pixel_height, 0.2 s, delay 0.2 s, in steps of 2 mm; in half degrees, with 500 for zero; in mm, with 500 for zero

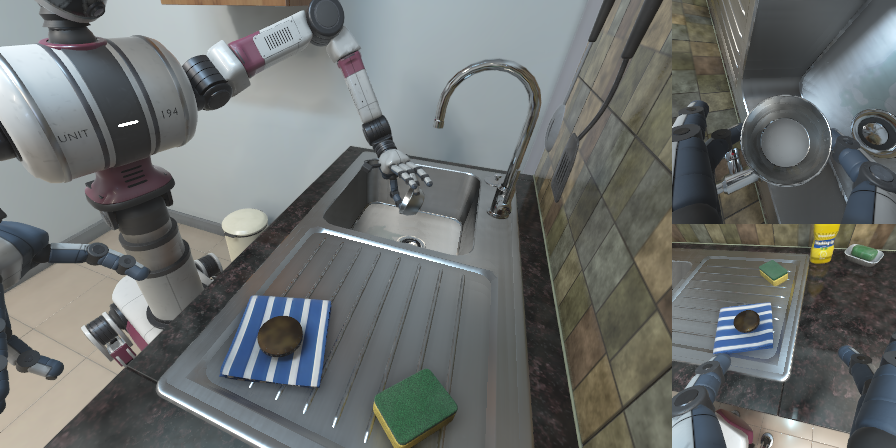R -272 291 233, 78 62 -13, -16 0 -99, 114, tips 0 -67 145, 23 103 129, 0 65 147, -23 103 129. L 199 446 741, 33 53 -78, -17 85 50, 78, tips 0 51 145, 23 -82 144, 0 -45 146, -23 -78 145. Camera 1375, 0 58 81, 100 0 0

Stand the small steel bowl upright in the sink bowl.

R095310542500500500501t500500500i500500500m500501500r500500500 L407200462485460559485t500481499i500500500m500528495r500499500
